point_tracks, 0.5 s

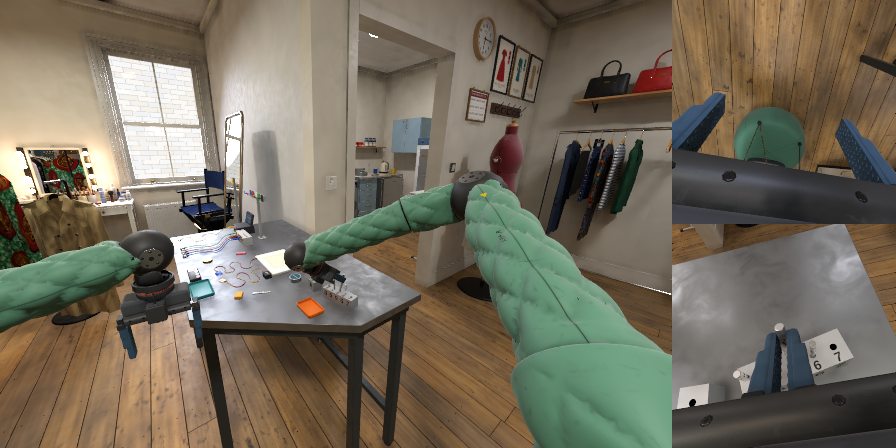R 17 194 885, 63 46 63, 60 23 -77, 8. L -368 255 541, -1 96 29, 87 -14 47, 110. Camera 534, 0 -96 -29
0: (317.1, 265.7, 0.810)
1: (337.4, 275.9, 0.896)
2: (342.1, 279.0, 0.875)
10: (155.4, 291.3, 0.507)
11: (200.1, 329.6, 0.572)
12: (128.9, 350.9, 0.511)

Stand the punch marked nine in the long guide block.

0: (310.4, 275.6, 0.803)
1: (335.3, 278.4, 0.888)
2: (338.7, 280.7, 0.873)
10: (155.4, 291.4, 0.507)
11: (200.1, 329.6, 0.572)
12: (129.0, 350.9, 0.511)
